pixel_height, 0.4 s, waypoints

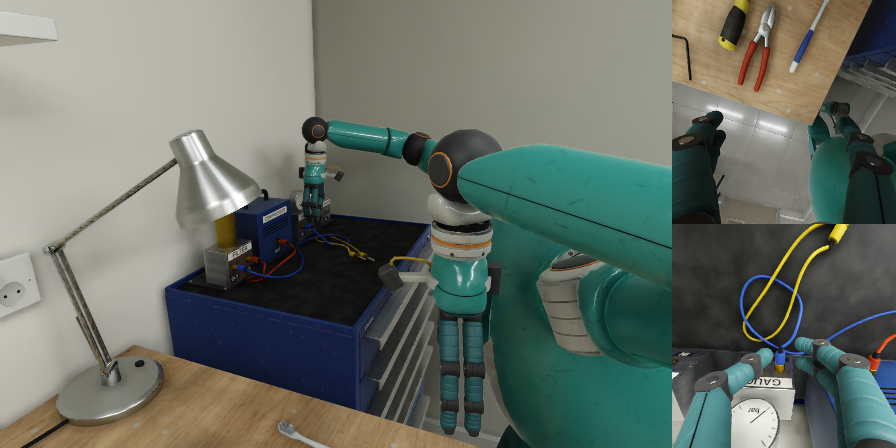R -65 329 1148, -3 100 1, -29 0 -96, 24, tips 0 -21 145, 12 20 147, -12 21 147. L 125 305 406, 0 100 0, 13 0 99, 126, tips 0 75 145, 12 -74 147, -12 -74 147. Base. Camera 418, -1 30 95, 100 2 0

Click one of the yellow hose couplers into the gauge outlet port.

R328215091501419500501t500500500i500500500m500500500 L450370114 B500500500
